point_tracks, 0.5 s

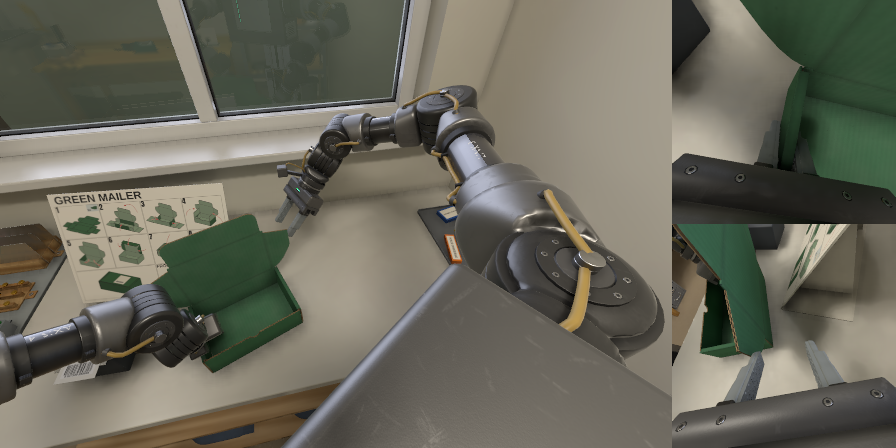R -138 3 752, -54 80 28, -55 -58 61, 55. L -328 272 679, -24 35 91, 85 -38 37, 12. Base. Camera 1468, 0 -70 -71
0: (306.8, 187.1, 0.719)
1: (290.4, 232.2, 0.729)
2: (278.4, 216.2, 0.775)
10: (189.4, 335.2, 0.570)
11: (207.8, 330.8, 0.685)
12: (194.2, 337.7, 0.673)
base: (0.000, 0.000, 0.000)

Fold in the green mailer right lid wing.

0: (309.4, 199.8, 0.691)
1: (290.3, 246.1, 0.697)
2: (277.7, 228.4, 0.742)
10: (191.3, 338.3, 0.575)
11: (208.2, 331.8, 0.691)
12: (194.7, 338.7, 0.679)
base: (0.000, 0.000, -0.001)
